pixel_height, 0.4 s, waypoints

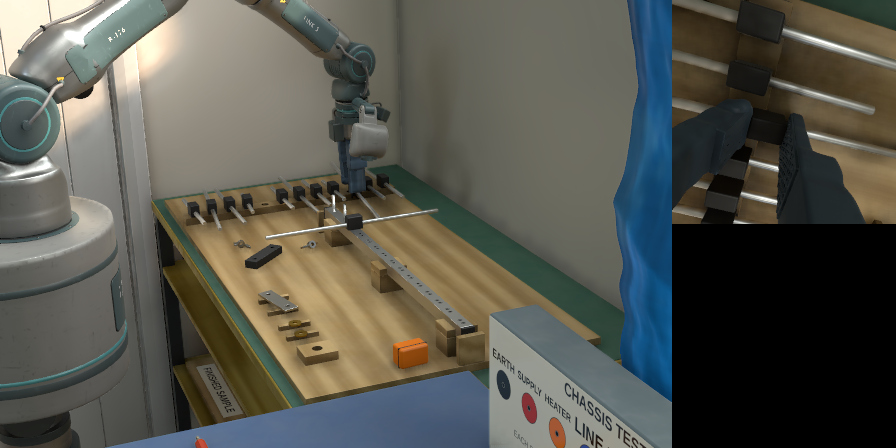R 10 659 2099, 1 100 3, 32 3 -95, 26. Base. Camera 707, -2 33 94, 100 5 0

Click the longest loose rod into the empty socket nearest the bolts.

R354154115499512501488 B500500500
